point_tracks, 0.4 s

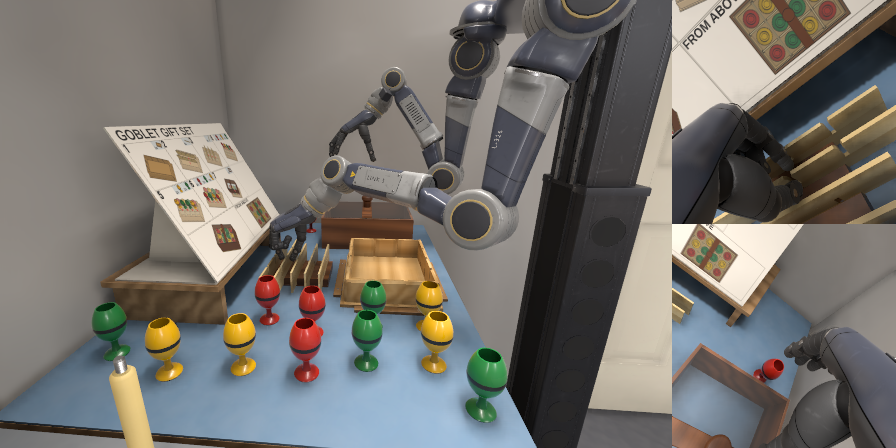R 51 -197 982, 1 95 31, -100 -2 9, 96, tips 15 -12 123, 21 106 124, 4 106 125, -13 107 122, -28 104 102. L -117 74 790, -8 95 32, 99 11 -6, 3, tips 15 -34 124, 16 -60 126, 6 -44 74, -10 -40 66, -21 -39 60. Base. Camera 364, -1 -95 -30
0: (352.2, 114.3, 0.945)
1: (371.7, 156.8, 0.977)
2: (332.7, 156.8, 0.987)
3: (0.015, -0.012, 0.123)
4: (0.021, 0.106, 0.124)
5: (0.004, 0.106, 0.125)
6: (-0.013, 0.107, 0.122)
7: (-0.028, 0.104, 0.102)
10: (288.0, 205.9, 0.752)
11: (290.9, 254.7, 0.790)
12: (281.4, 253.6, 0.791)
13: (0.015, -0.034, 0.124)
14: (0.016, -0.060, 0.126)
15: (0.006, -0.044, 0.074)
16: (-0.010, -0.040, 0.066)
17: (-0.021, -0.039, 0.060)
base: (0.000, 0.000, 0.000)

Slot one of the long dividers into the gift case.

0: (352.2, 114.3, 0.945)
1: (371.7, 156.8, 0.977)
2: (332.7, 156.8, 0.988)
10: (287.9, 208.3, 0.754)
11: (290.2, 256.8, 0.791)
12: (282.0, 255.8, 0.792)
13: (0.015, -0.041, 0.124)
14: (0.017, -0.052, 0.126)
15: (0.006, -0.043, 0.074)
